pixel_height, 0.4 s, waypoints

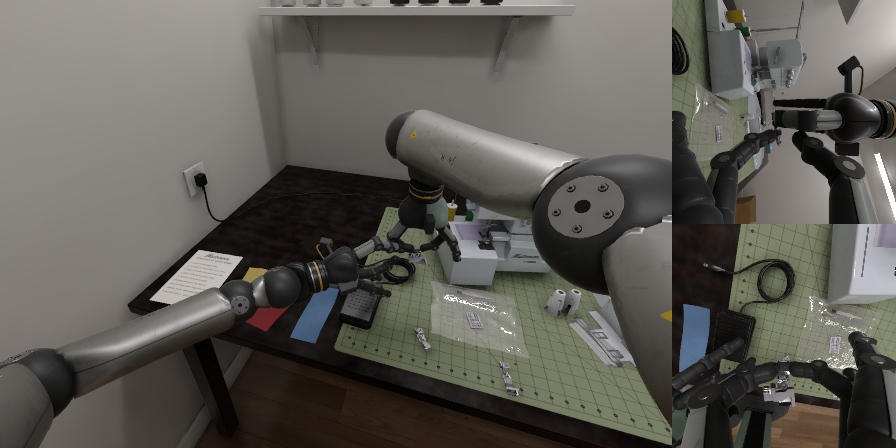R 174 418 534, 7 99 13, 100 -8 2, 11, tips 0 -16 130, 23 79 145, 0 13 131, -23 77 145. L 115 407 507, 94 -6 33, -1 -98 -17, 18, tips 0 19 145, 23 -102 129, 0 -17 147, -23 -103 129. Camera 594, 0 55 84, 100 0 0

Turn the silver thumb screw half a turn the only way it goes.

R416250176501500500489t500512493i500500500m500481488r500501500 L403256181493499491501t500500500i500500500m500499500r500500500
